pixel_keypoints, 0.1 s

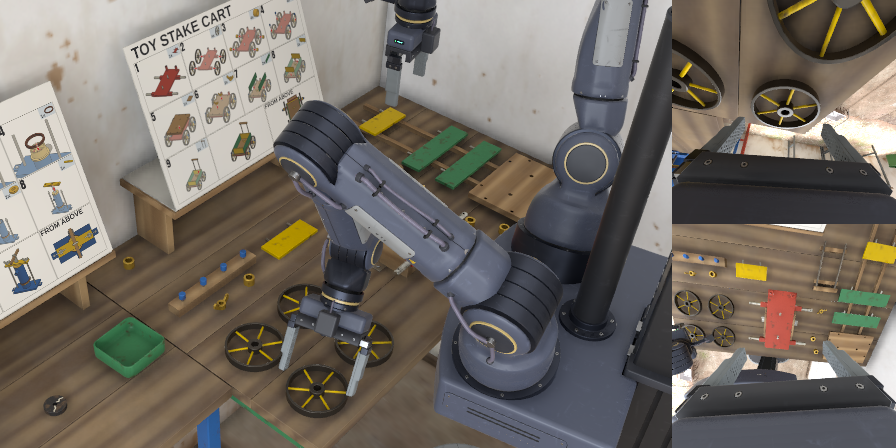R 123 -248 1581, -6 77 64, 46 -55 70, 110. L -29 246 1463, -27 95 14, 91 30 -28, 110. Base. Camera 1967, 6 -77 -64

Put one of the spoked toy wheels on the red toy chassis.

L500630505 B500500500
